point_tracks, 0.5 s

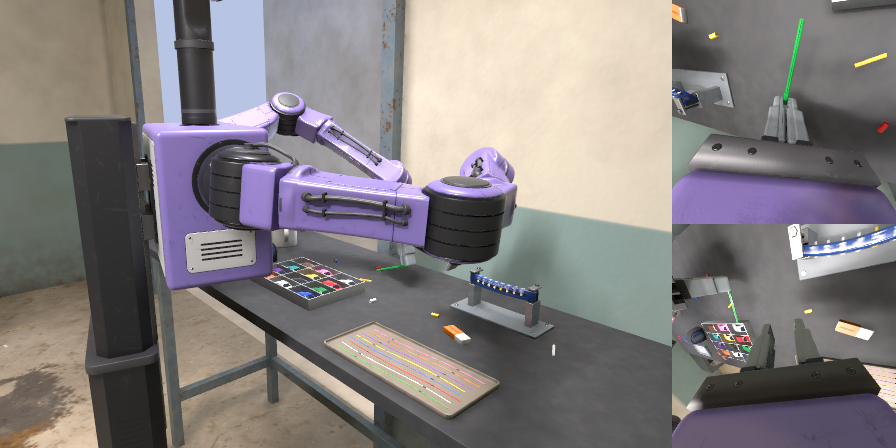R 225 69 984, -22 77 59, 55 60 -58, 30. L 178 91 1172, 16 98 -11, -45 17 88, 6. Base. Camera 434, 0 -97 -24
0: (466.8, 210.7, 0.913)
1: (436.1, 248.9, 0.998)
2: (452.7, 264.5, 0.969)
10: (398.7, 212.4, 1.185)
11: (404.1, 260.7, 1.184)
12: (410.3, 259.6, 1.161)
base: (0.000, 0.000, 0.000)

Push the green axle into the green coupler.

0: (521.4, 209.7, 0.837)
1: (493.9, 266.0, 0.895)
2: (519.8, 275.9, 0.864)
10: (410.7, 225.3, 1.166)
11: (407.1, 271.2, 1.199)
12: (412.4, 273.2, 1.183)
